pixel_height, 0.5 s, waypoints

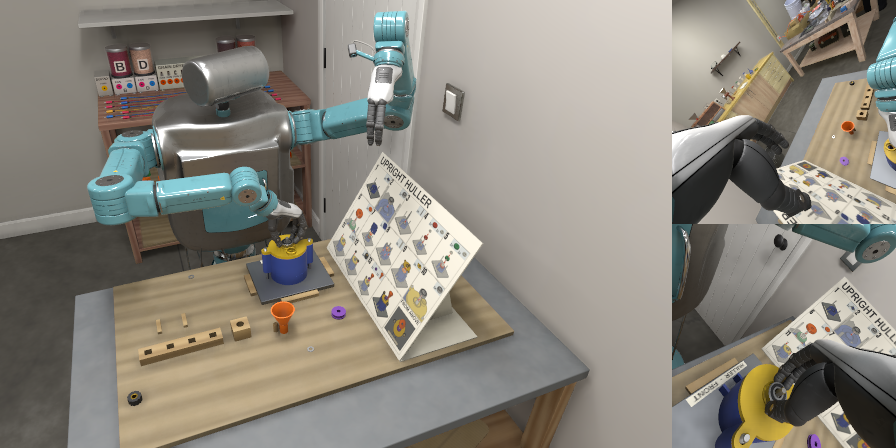R -116 742 1042, 0 100 0, 85 0 53, 26, tips 15 24 125, 24 65 125, 6 65 125. L 94 432 1020, 0 100 0, 14 0 99, 68, tips 15 -5 124, 23 -88 126, 7 -88 125. Base. Camera 881, 1 55 83, 100 -1 0

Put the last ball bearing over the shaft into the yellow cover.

R286239138500500500513t500494500i500509500m500509501 L375130449500500500501t500500500i500500500m500501500 B500500500
